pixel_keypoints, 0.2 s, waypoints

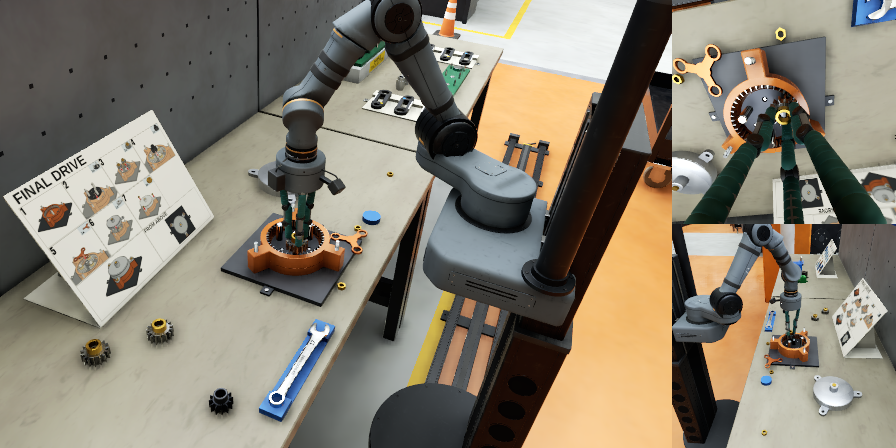R -85 24 1191, -8 81 58, 20 58 -79, 25. Base. Camera 818, 8 -81 -58

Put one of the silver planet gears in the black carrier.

R463449502459510500462525504 B500500500
